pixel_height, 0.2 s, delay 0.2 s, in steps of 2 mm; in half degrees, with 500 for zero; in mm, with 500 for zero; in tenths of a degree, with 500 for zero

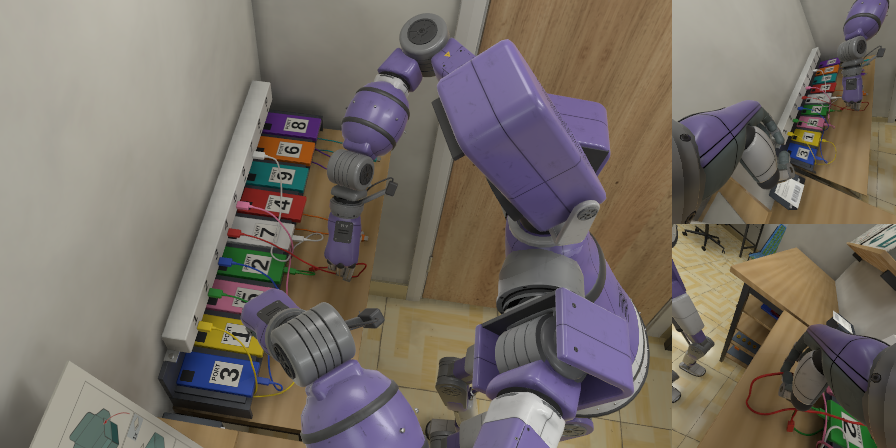R 26 1121 679, 0 100 4, -17 4 -99, 0, tips 14 40 105, 20 48 107, 7 45 63, -10 43 55. L -70 815 379, 0 100 0, 58 0 -82, 5, tips 17 -32 106, 18 -62 108, 6 -43 74, -10 -41 66. Base. Camera 2078, 0 82 58, 100 0 0

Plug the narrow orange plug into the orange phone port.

R346271489500446499500t504506497i501495497m500500500r500499501 L283340632t500500501i500500499m500500500r500500500 B500500500
